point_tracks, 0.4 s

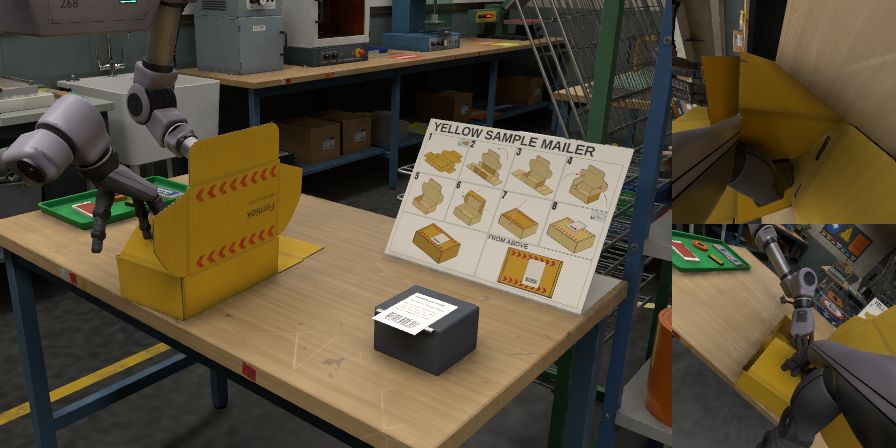R -349 25 1146, -6 97 25, 58 -17 80, 94, tips 15 -8 124, 25 100 126, 5 103 125, -16 103 122, -39 100 104. L -170 74 1352, 60 80 -8, 52 -31 80, 0, tips 16 -42 122, 21 -55 124, 5 -52 124, -11 -51 122, -29 -52 109. Base. Camera 1342, 0 -94 -33
0: (123.6, 166.4, 1.116)
1: (95.1, 244.6, 1.100)
2: (151.7, 231.7, 1.192)
3: (0.015, -0.008, 0.124)
4: (0.025, 0.100, 0.126)
5: (0.005, 0.103, 0.125)
6: (-0.016, 0.103, 0.122)
7: (-0.039, 0.100, 0.104)
10: (212.1, 212.1, 1.361)
11: (251.1, 259.3, 1.360)
12: (244.7, 262.9, 1.344)
13: (0.016, -0.042, 0.122)
14: (0.021, -0.055, 0.124)
15: (0.005, -0.052, 0.124)
16: (-0.011, -0.051, 0.122)
17: (-0.029, -0.052, 0.109)
base: (0.000, 0.000, 0.000)

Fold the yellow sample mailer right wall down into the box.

0: (137.5, 177.5, 1.144)
1: (112.3, 253.2, 1.133)
2: (162.1, 240.9, 1.217)
3: (0.015, -0.001, 0.126)
4: (0.025, 0.098, 0.126)
5: (0.005, 0.097, 0.125)
6: (-0.015, 0.095, 0.122)
7: (-0.038, 0.096, 0.106)
10: (212.0, 216.3, 1.365)
11: (251.2, 263.1, 1.364)
12: (244.9, 266.8, 1.348)
13: (0.019, -0.066, 0.110)
14: (0.020, -0.040, 0.118)
15: (0.005, -0.046, 0.121)
16: (-0.011, -0.051, 0.121)
